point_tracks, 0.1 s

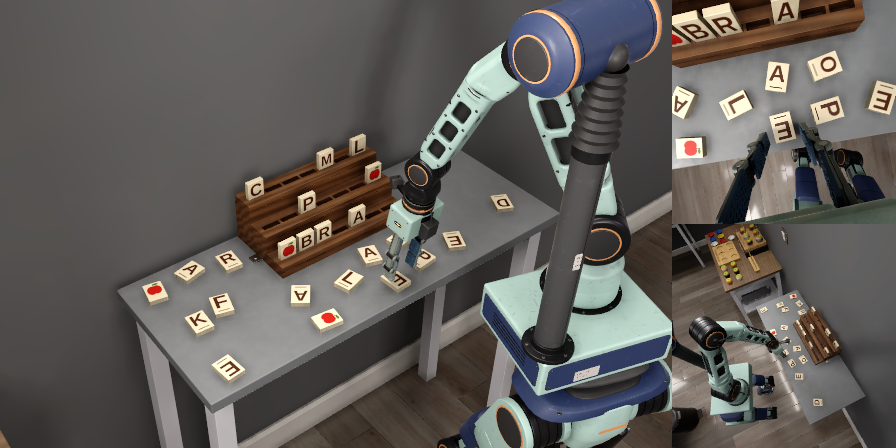R 137 84 1802, -12 68 72, 75 -42 52, 53. Base. Camera 1245, 0 -78 -62
0: (410.9, 224.2, 1.715)
1: (388.0, 270.9, 1.783)
2: (412.5, 255.5, 1.821)
base: (0.000, 0.000, 0.000)

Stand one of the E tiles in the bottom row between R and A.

0: (410.3, 225.5, 1.718)
1: (387.6, 272.4, 1.786)
2: (412.1, 257.1, 1.823)
